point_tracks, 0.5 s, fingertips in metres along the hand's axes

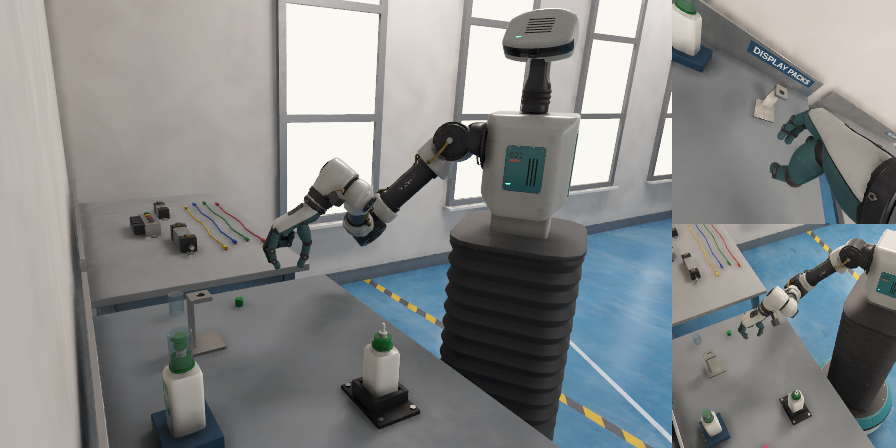R -108 87 1068, -6 96 26, -98 -1 -20, 38, tips 15 20 124, 24 72 125, 6 73 125, -10 40 66, -22 39 59. Base. Camera 1375, 2 -96 -28
0: (289.4, 210.0, 1.036)
1: (300.2, 261.0, 1.073)
2: (274.8, 261.3, 1.062)
3 thumb: (0.015, 0.020, 0.124)
4 index: (0.024, 0.072, 0.125)
5 middle: (0.006, 0.073, 0.125)
6 ring: (-0.010, 0.040, 0.066)
7 little: (-0.022, 0.039, 0.059)
base: (0.000, 0.000, 0.000)

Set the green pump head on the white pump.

0: (289.6, 209.8, 1.036)
1: (300.4, 260.9, 1.073)
2: (275.0, 261.1, 1.062)
5 middle: (0.006, 0.074, 0.125)
6 ring: (-0.010, 0.040, 0.065)
7 little: (-0.021, 0.039, 0.059)
base: (-0.045, -0.057, 0.001)
